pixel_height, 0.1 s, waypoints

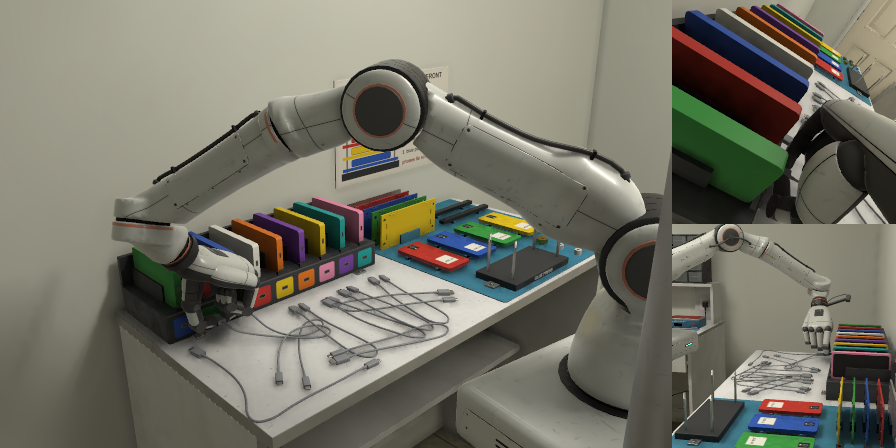R -217 556 1018, -4 99 11, 75 -4 66, 2, tips 25 49 154, 26 80 157, 9 64 89, -15 61 80, -31 60 72. Base. Camera 572, -1 34 94, 100 2 0

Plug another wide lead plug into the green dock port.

R220324016500499500498t502511496i502488494m500500500r500500500l501500500 B501499500
